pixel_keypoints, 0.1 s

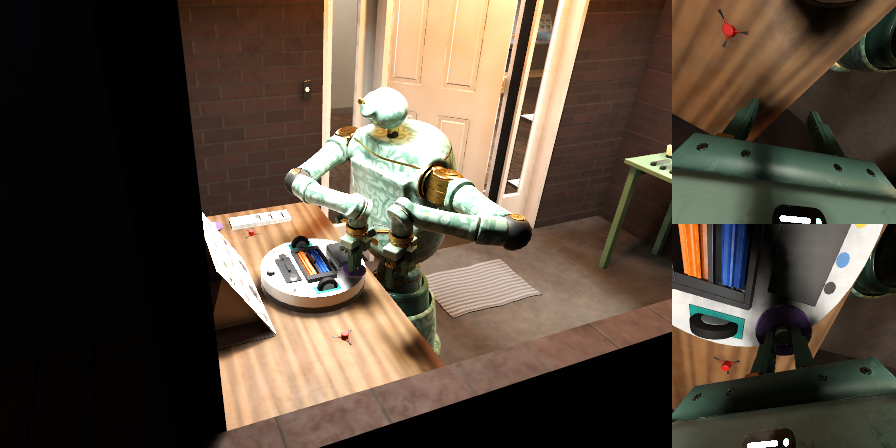R 60 135 1634, -3 88 48, 62 -36 70, 22. L 176 155 1467, -2 87 49, 62 -37 69, 68. Base. Camera 1022, 3 -87 -49

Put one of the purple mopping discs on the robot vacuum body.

R519515502515565504520559500 L563526500 B500500500
